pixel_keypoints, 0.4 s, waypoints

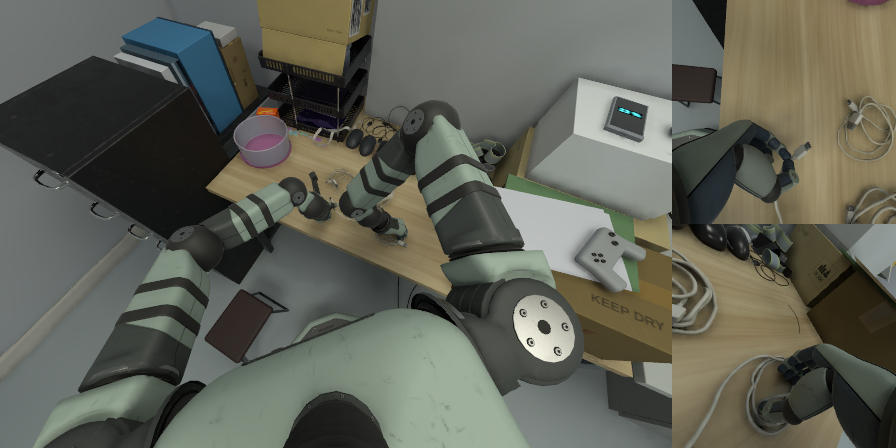R 181 28 755, 0 40 92, 100 -5 2, 43, tips 13 12 105, 17 67 106, 3 67 105, -10 68 102. L -7 -56 764, 67 -21 71, 60 -40 -69, 0, tips 14 -32 91, 16 -42 92, 5 -38 53, -8 -36 47. Camera 1441, 0 -48 -88

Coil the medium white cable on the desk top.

R559487503544502516562520485t500500500i500500500m500501500r500500500 L478490496505475500501479499t503484490i503513490r500501501
